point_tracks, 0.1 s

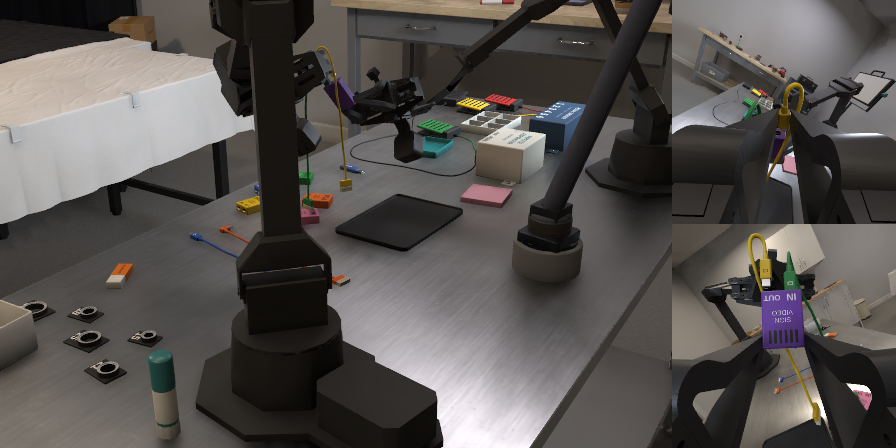R 25 -199 1327, -66 18 -73, -70 22 68, 34. L -20 -250 1276, 57 -34 75, 72 -24 -65, 10. Camera 535, -1 -92 -39
0: (393.3, 98.8, 1.415)
1: (361.5, 98.2, 1.309)
2: (338.5, 108.7, 1.345)
10: (275.6, 82.3, 1.186)
11: (328.9, 63.3, 1.267)
12: (315.8, 70.2, 1.286)

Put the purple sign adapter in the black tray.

0: (393.3, 98.7, 1.415)
1: (359.4, 99.2, 1.312)
2: (340.6, 107.8, 1.342)
10: (275.2, 82.7, 1.190)
11: (326.3, 64.8, 1.273)
12: (317.5, 69.5, 1.286)
